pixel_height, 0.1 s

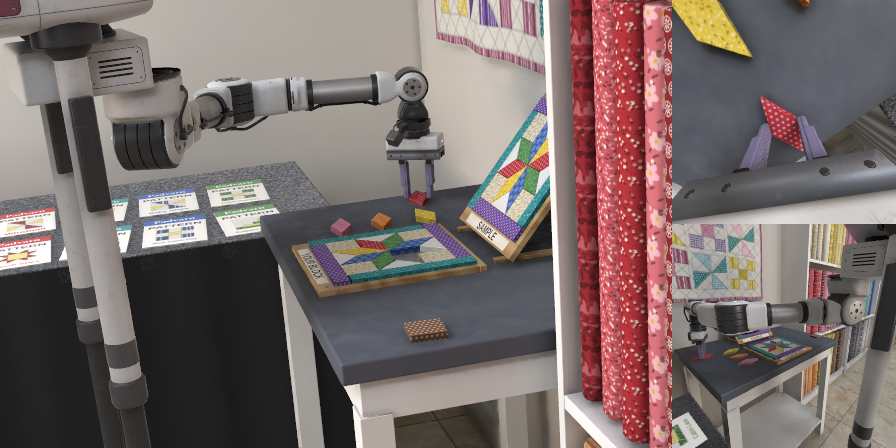R 115 599 2224, 0 100 0, -95 0 32, 38. Base. Camera 619, -3 28 96, 100 9 0

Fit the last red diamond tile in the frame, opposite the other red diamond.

R417186032500500500496 B500500500
